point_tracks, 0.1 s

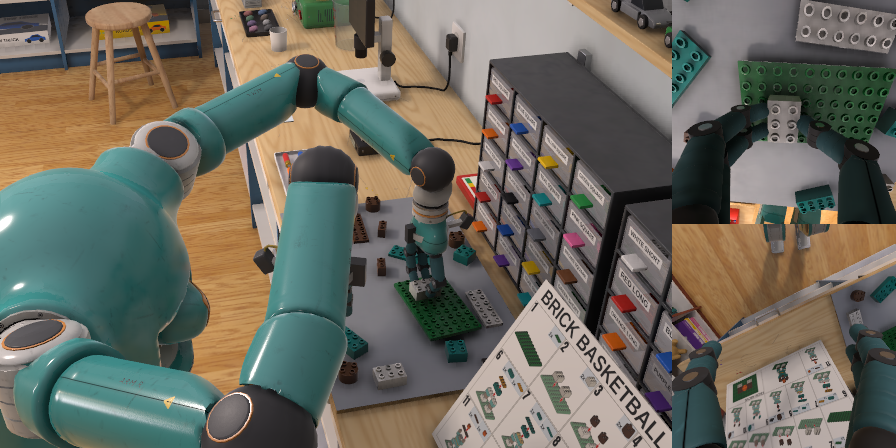R -11 146 985, 1 82 57, 18 -56 81, 126, tips 0 -75 146, 12 74 147, -12 74 147. L 159 106 1443, 2 83 56, 33 53 -78, 25, tips 0 21 144, 12 -22 146, -12 -21 146. Base. Camera 955, -1 -82 -57
0: (324.4, 265.2, 0.917)
1: (313.9, 387.4, 0.927)
2: (336.6, 304.5, 1.044)
3: (0.000, -0.075, 0.146)
4: (0.012, 0.074, 0.147)
5: (-0.012, 0.074, 0.147)
10: (428.1, 226.9, 1.376)
11: (430.1, 290.2, 1.426)
12: (419.6, 275.2, 1.461)
13: (0.000, 0.021, 0.144)
14: (0.012, -0.022, 0.146)
15: (-0.012, -0.021, 0.146)
base: (0.000, 0.000, 0.000)

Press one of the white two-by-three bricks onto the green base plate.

0: (324.2, 265.1, 0.917)
1: (313.7, 387.3, 0.926)
2: (336.5, 304.4, 1.044)
10: (426.4, 220.2, 1.373)
11: (427.5, 281.5, 1.428)
12: (420.5, 271.5, 1.452)
13: (0.000, -0.006, 0.133)
14: (0.012, 0.000, 0.138)
15: (-0.012, 0.000, 0.138)
